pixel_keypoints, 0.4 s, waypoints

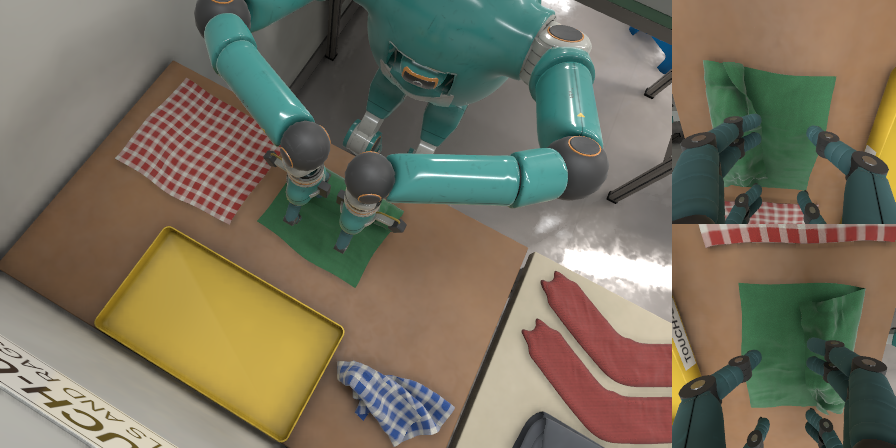R -60 -41 839, -7 31 95, 49 -82 30, 49, tips 0 -34 145, 12 33 147, -12 33 146. L 33 11 827, -7 33 94, -49 81 -32, 50, tips 0 34 145, 12 -33 146, -12 -33 147. Base. Camera 1669, 7 -32 -95

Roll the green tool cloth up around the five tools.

R497380581485448565505402572t500491500i500508500m500508500 L546419585524481570542434576t500508500i500492500m500492500 B500500500
